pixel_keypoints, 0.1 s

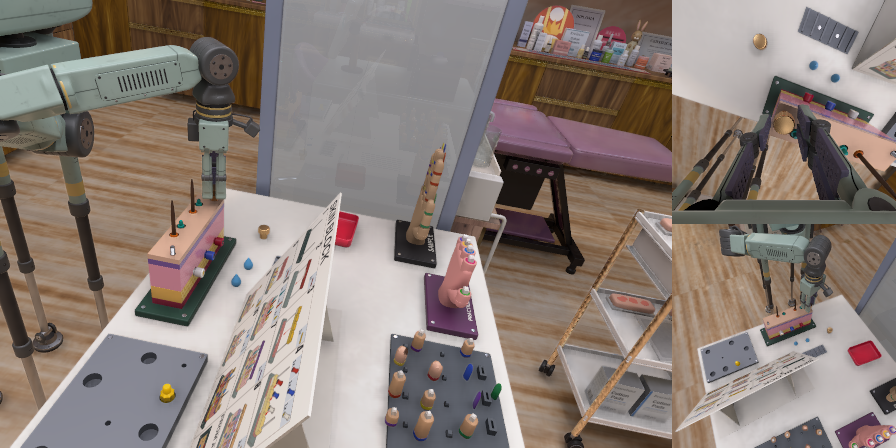R -248 -79 912, -14 83 54, 21 55 -81, 34. Camera 622, 14 -83 -53

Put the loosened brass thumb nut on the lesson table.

R378359501384433501371449500
